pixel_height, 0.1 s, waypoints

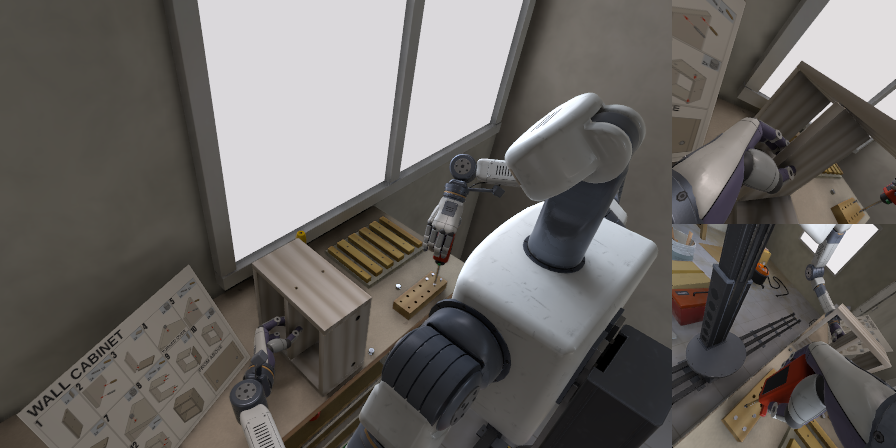R 326 842 923, -2 100 -6, -45 -6 -89, 36, tips 15 17 124, 21 67 126, 4 69 126, -12 61 121, -27 86 110. L -71 903 696, 73 18 66, 67 3 -75, 11, tips 16 -34 124, 25 -59 126, 7 -59 125, -10 -43 56, -22 -42 51. Base. Camera 1031, 2 64 77, 100 -4 0

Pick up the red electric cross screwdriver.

R443248185500500499486t501534491i500476492m500484494r500499499l500500500 L292327123498500500489t495480493i497512496m499508496r500500500l500500500 B500499500
